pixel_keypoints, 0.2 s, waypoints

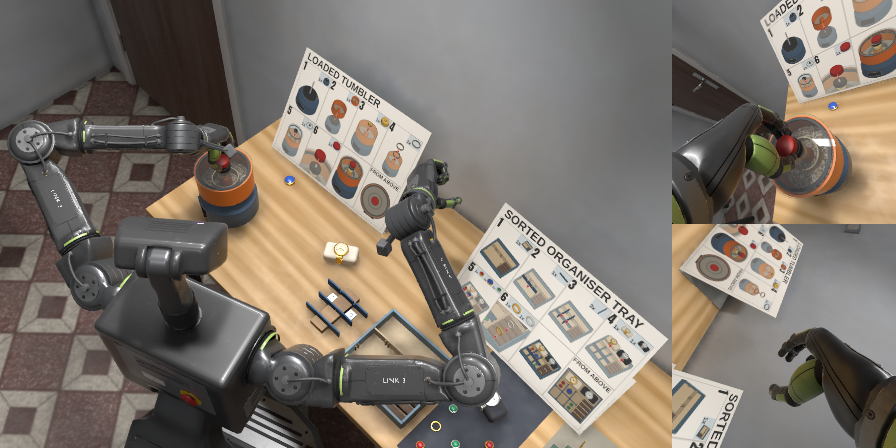R 228 -70 1472, 77 3 63, -40 -75 53, 46, tips 15 16 124, 24 77 125, 6 77 126, -10 40 66, -21 39 60. L -275 -152 1744, 2 55 83, -33 79 -52, 29, tips 16 -26 124, 24 -69 126, 6 -71 126, -10 -40 60, -21 -39 54. Base. Camera 1522, -1 -58 -82

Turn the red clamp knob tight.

R569441500617464501604432499t501500501i500501500m500500500r500500500l500500500 L376355499379410503390398496t500493498i499506499m500505498r500499497l500499498 B500500500
